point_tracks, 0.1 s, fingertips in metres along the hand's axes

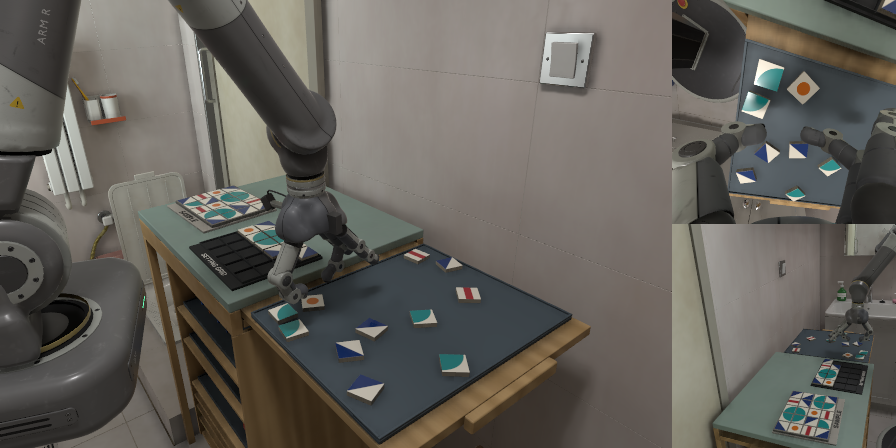R -36 107 834, 6 90 44, 67 -36 65, 41, tips 0 -34 158, 30 122 160, 0 31 160, -30 122 160. Base. Camera 1341, -3 -91 -41
0: (308.5, 222.2, 0.781)
1: (301.3, 293.8, 0.814)
2: (326.3, 277.9, 0.854)
3 thumb: (0.000, -0.034, 0.158)
4 index: (0.030, 0.122, 0.160)
5 middle: (0.000, 0.031, 0.160)
6 ring: (-0.030, 0.122, 0.160)
base: (0.000, 0.000, 0.000)

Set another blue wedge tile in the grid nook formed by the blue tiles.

0: (320.6, 234.3, 0.739)
1: (313.3, 310.0, 0.769)
2: (337.6, 291.8, 0.811)
4 index: (0.030, 0.126, 0.156)
6 ring: (-0.030, 0.125, 0.156)
